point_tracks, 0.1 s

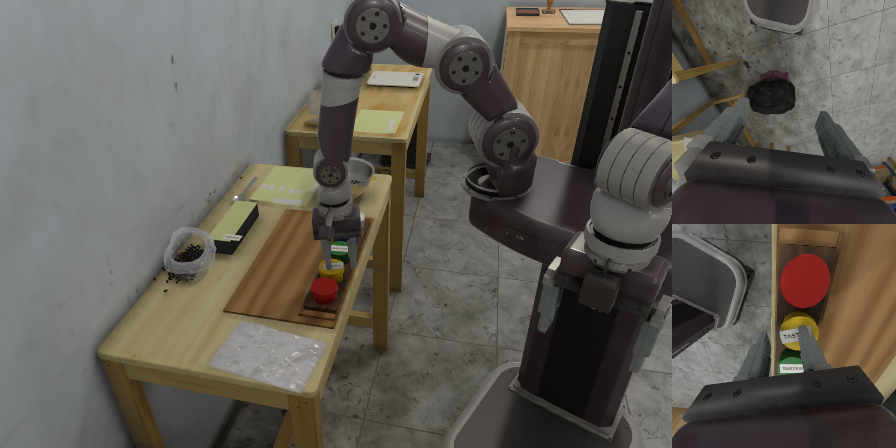R 10 77 1134, 9 83 55, -100 7 6, 40. L 300 133 636, 4 83 55, 77 32 -55, 94. Base. Camera 755, -4 -83 -55
0: (334.7, 211.8, 1.067)
1: (354.0, 258.9, 1.132)
2: (325.5, 260.7, 1.135)
10: (614.6, 254.7, 0.570)
11: (642.2, 358.3, 0.605)
12: (542.3, 315.9, 0.668)
base: (0.000, 0.000, 0.000)

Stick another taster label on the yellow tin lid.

0: (335.8, 211.6, 1.068)
1: (354.7, 258.9, 1.132)
2: (326.3, 260.6, 1.135)
10: (613.9, 254.5, 0.570)
11: (641.6, 358.2, 0.605)
12: (541.8, 315.8, 0.668)
